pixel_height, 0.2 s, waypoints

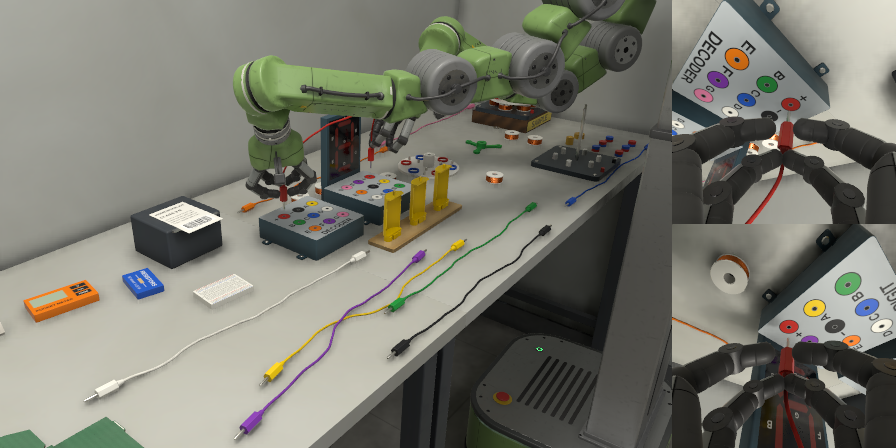R 97 449 1320, -47 88 -1, 8 3 -100, 12, tips 18 -14 131, 18 14 130, -18 6 144, -18 -7 144. L -96 450 1082, 5 87 49, -99 10 -9, 12, tips 18 14 131, 18 -14 130, -18 -8 144, -18 6 144. Base. Camera 560, 0 43 90, 100 0 0

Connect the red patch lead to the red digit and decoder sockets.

R380145112t500500499i500500500m500493496r500507497 L283187111500500500501t500501499i500500500m500508496r500493497 B500500500
